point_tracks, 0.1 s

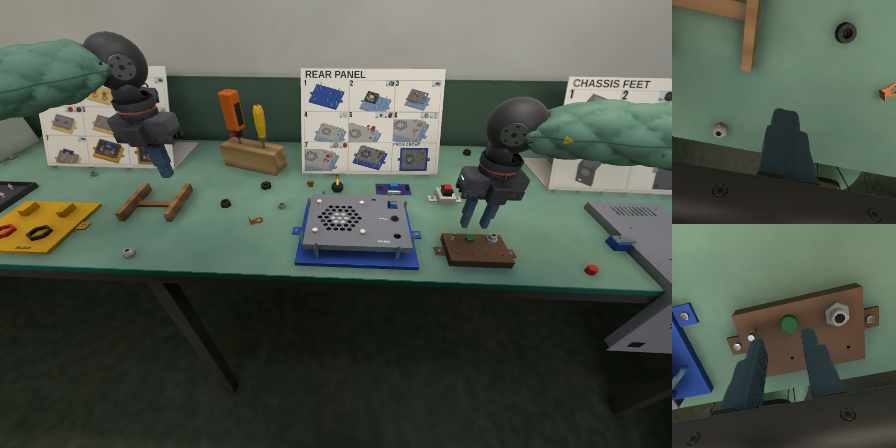R 296 -6 602, 0 75 66, 100 4 -4, 30. L -369 -115 613, 0 75 66, 100 3 -4, 0. Base. Head 3 41. Camera 469, 0 -75 -66
0: (494.9, 171.5, 0.523)
1: (461.8, 220.0, 0.603)
2: (485.7, 220.8, 0.602)
10: (139.8, 114.6, 0.534)
11: (169.7, 170.1, 0.613)
12: (160.7, 169.9, 0.613)
base: (0.000, 0.000, 0.000)
head: (0.052, 0.716)

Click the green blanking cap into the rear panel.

0: (492.1, 183.0, 0.540)
1: (460.4, 228.7, 0.620)
2: (483.7, 229.5, 0.618)
10: (139.9, 114.8, 0.534)
11: (169.8, 170.2, 0.613)
12: (160.8, 170.0, 0.614)
base: (0.000, 0.000, -0.001)
head: (0.054, 0.716)
